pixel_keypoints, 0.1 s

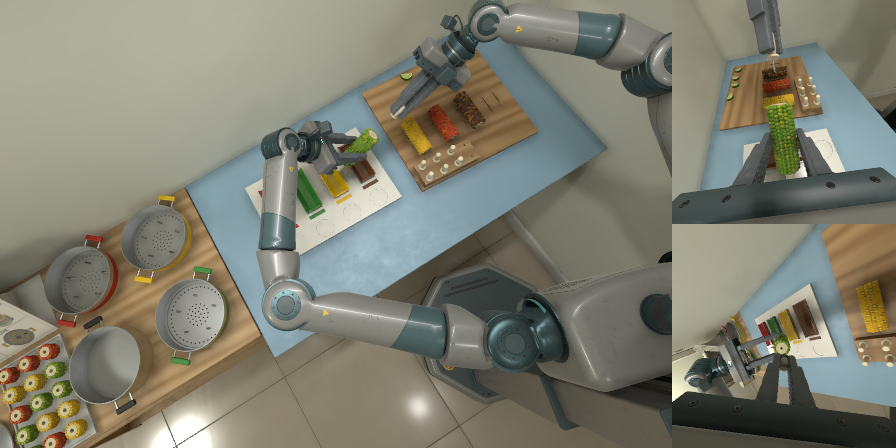R 155 -280 895, -57 50 66, 82 29 49, 14. L 56 -204 986, 68 -13 72, 44 86 -25, 45. Base. Camera 1086, -7 -25 -96

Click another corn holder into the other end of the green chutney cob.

R590284517550336517556341510 L489385499524398501515375498 B500500500
